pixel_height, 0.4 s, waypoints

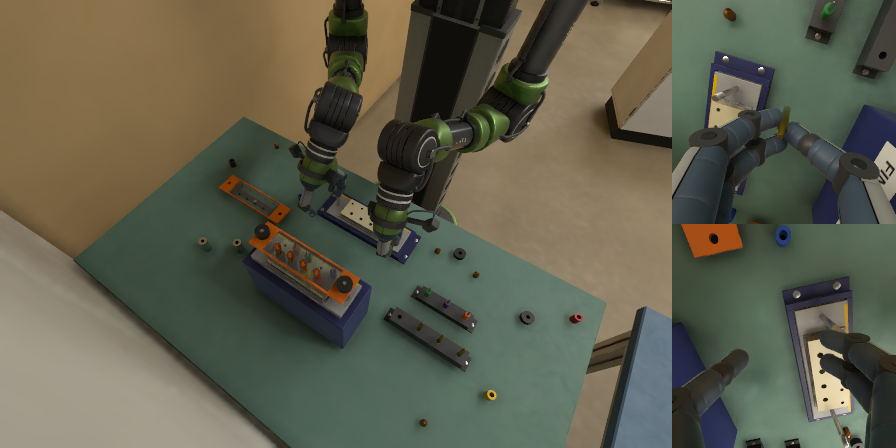R -40 657 474, 5 100 4, 66 -6 75, 60, tips 0 -39 145, 12 38 147, -12 38 147. L 99 640 350, 9 99 5, -40 8 -91, 0, tips 0 8 145, 12 -9 147, -12 -4 145. Base. Camera 763, -1 85 53, 100 2 0

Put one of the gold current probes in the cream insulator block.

R277213093503509499501t500501500i500501500m500501500 L379215099501513500500t500495498i500508497m500501500 B500500500
